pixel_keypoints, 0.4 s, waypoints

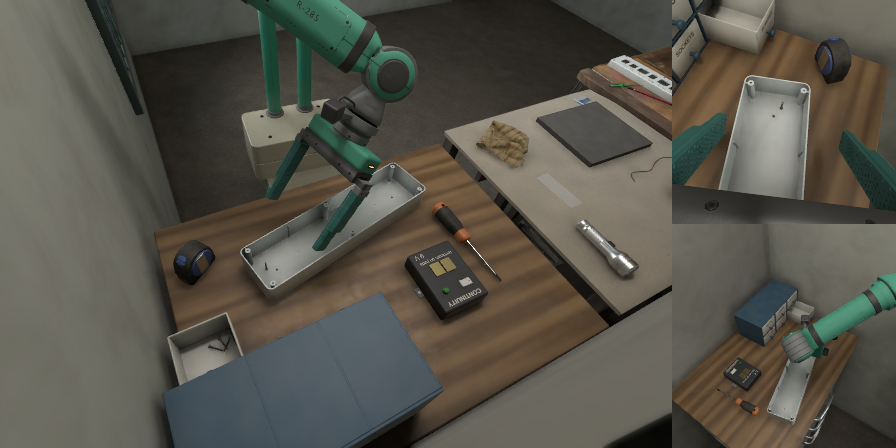R -68 -12 648, -53 77 35, -63 -64 44, 128. Camera 613, 6 -60 -80

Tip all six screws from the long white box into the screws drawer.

R524408560506527519456447516
